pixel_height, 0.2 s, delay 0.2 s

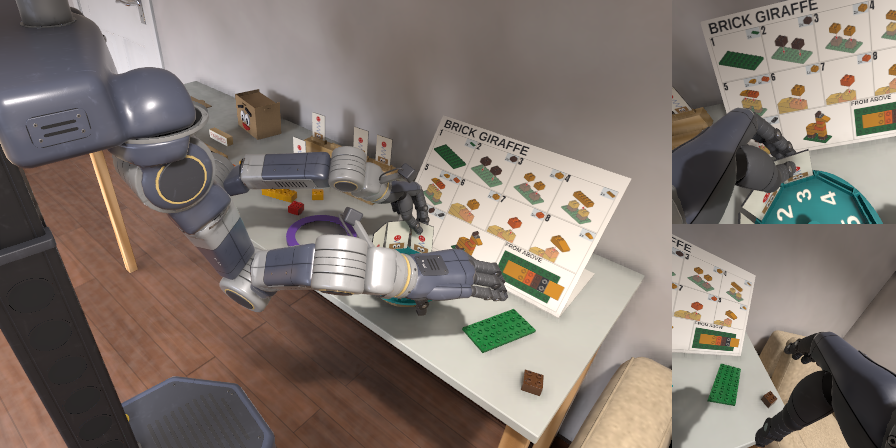R 191 511 537, 41 87 27, 88 -45 12, 96, tips 15 -12 123, 21 106 124, 4 106 125, -13 107 122, -28 104 102. L 186 592 828, 43 89 -16, -53 11 -84, 0, tips 15 -39 124, 23 -51 125, 7 -52 125, -11 -43 56, -22 -42 51. Camera 710, 1 58 82, 100 -1 0

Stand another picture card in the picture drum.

L411224118502470499501t501485495i498508497m499507496r500500500l501501501
